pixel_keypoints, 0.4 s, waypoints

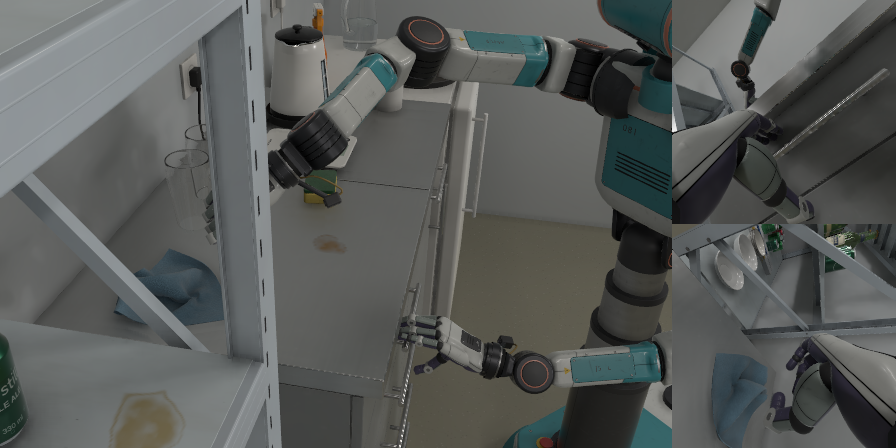R -185 19 1170, -58 50 64, -51 38 -77, 18, tips 17 22 105, 17 74 106, 6 36 87, -9 31 78, -18 32 70. L 130 221 1336, -87 29 41, 45 81 38, 93, tips 15 10 122, 21 -103 119, 4 -104 123, -13 -106 119, -28 -102 98. Camera 1635, 1 -85 -52

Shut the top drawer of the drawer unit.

R422457499405497523361538475t497468517i503530513m498563537r495564544l490554535 L630657500582714500556645500t500500500m500498500
